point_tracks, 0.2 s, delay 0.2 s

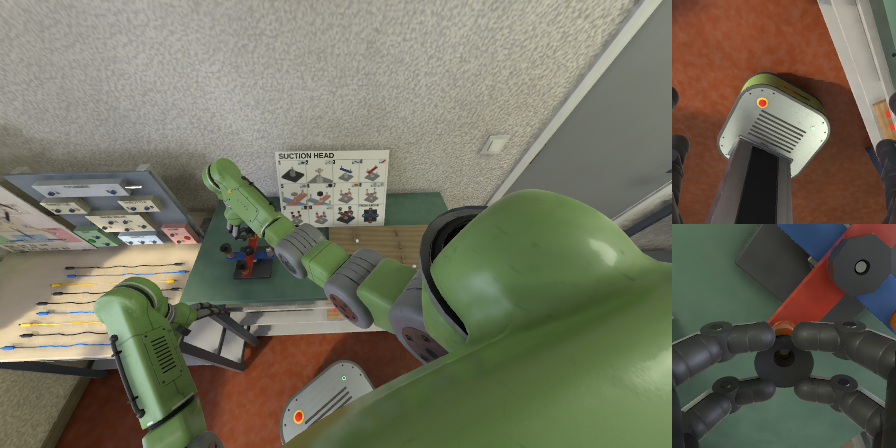R -301 29 793, 0 62 79, -72 55 -43, 9, tips 19 -12 129, 18 13 130, -18 13 130, -18 -13 130. L -387 304 619, 0 62 78, 44 -70 56, 126, tips 18 74 147, 18 -74 147, -18 -74 147, -18 74 147. Base. Head -35 52. Camera 744, 0 -62 -79
0: (238.6, 208.4, 0.699)
1: (253.6, 228.8, 0.799)
2: (246.5, 233.4, 0.787)
3: (0.019, -0.012, 0.129)
4: (0.018, 0.013, 0.130)
5: (-0.018, 0.013, 0.130)
6: (-0.018, -0.013, 0.130)
10: (169.9, 321.0, 0.525)
11: (214.6, 308.8, 0.659)
12: (172.6, 360.6, 0.578)
13: (0.018, 0.074, 0.147)
14: (0.018, -0.074, 0.147)
15: (-0.018, -0.074, 0.147)
16: (-0.018, 0.074, 0.147)
base: (0.000, 0.000, 0.000)
head: (-0.610, 0.901)

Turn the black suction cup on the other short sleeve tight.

0: (237.8, 208.2, 0.698)
1: (252.3, 230.8, 0.793)
2: (246.6, 231.1, 0.792)
3: (0.019, -0.008, 0.127)
4: (0.018, 0.005, 0.126)
5: (-0.018, 0.007, 0.126)
6: (-0.018, -0.004, 0.125)
